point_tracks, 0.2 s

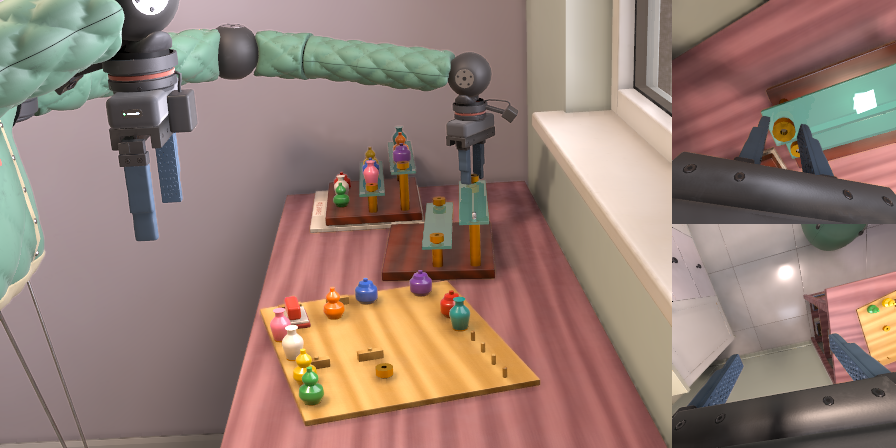R -173 -16 990, 7 95 31, 4 -32 95, 110. L 279 -100 2068, 7 95 32, -64 29 -71, 36. Base. Camera 1463, -7 -95 -31
0: (142.5, 86.0, 0.952)
1: (143.8, 228.3, 0.928)
2: (171.0, 188.2, 1.051)
10: (469.4, 117.1, 2.030)
11: (463.6, 177.9, 2.048)
12: (478.6, 170.9, 2.088)
base: (0.000, 0.000, 0.000)

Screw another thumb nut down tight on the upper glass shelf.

0: (142.4, 86.2, 0.952)
1: (143.7, 228.5, 0.928)
2: (170.9, 188.3, 1.051)
10: (469.0, 116.7, 2.030)
11: (463.6, 177.5, 2.047)
12: (478.2, 170.6, 2.088)
